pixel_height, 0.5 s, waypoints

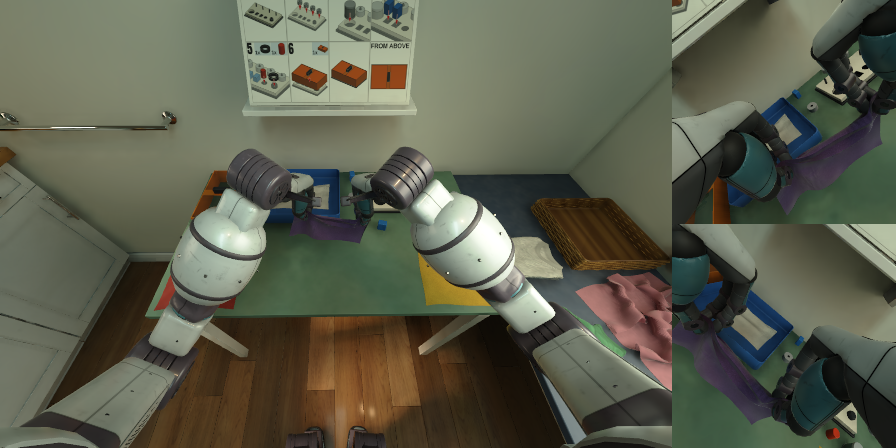R 71 506 428, 0 100 -1, -19 1 98, 0, tips 21 38 152, 29 57 153, 7 59 152. L -89 506 428, 0 100 0, -19 0 -98, 0, tips 24 -55 150, 30 -76 153, 6 -70 153. Base. Head 0 52. Camera 693, 0 79 61, 100 0 0

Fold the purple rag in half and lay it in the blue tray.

R338204190500500500500t503523492i499487494m499497498 L281205190t500486494i500511496m500507497 B500500500
